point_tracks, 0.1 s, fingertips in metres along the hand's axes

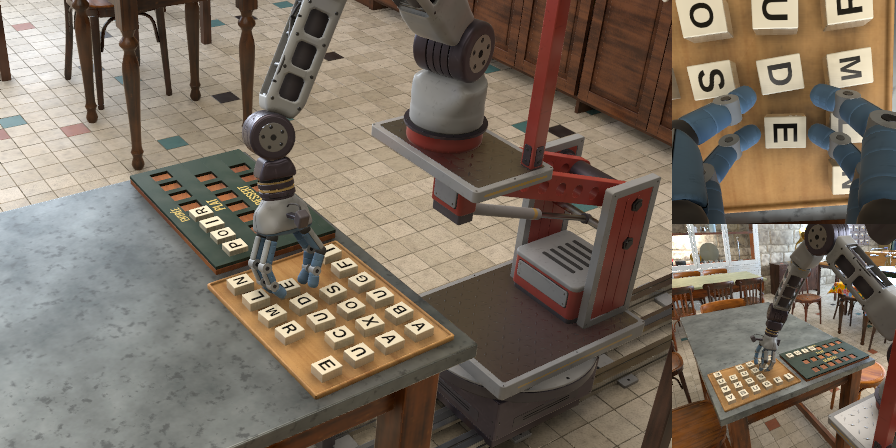R -74 98 1566, 14 96 24, -85 24 -47, 42, tips 18 -29 146, 18 29 147, -18 29 146, -18 -29 147. Base. Camera 936, 4 -85 -52
0: (279.7, 212.4, 1.537)
1: (306.6, 276.6, 1.581)
2: (274.3, 286.5, 1.552)
3 thumb: (0.018, -0.029, 0.146)
4 index: (0.018, 0.029, 0.147)
5 middle: (-0.018, 0.029, 0.146)
6 ring: (-0.018, -0.029, 0.147)
base: (0.000, 0.000, 0.000)

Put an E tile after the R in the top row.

0: (279.5, 214.1, 1.539)
1: (306.3, 278.2, 1.583)
2: (274.1, 288.1, 1.554)
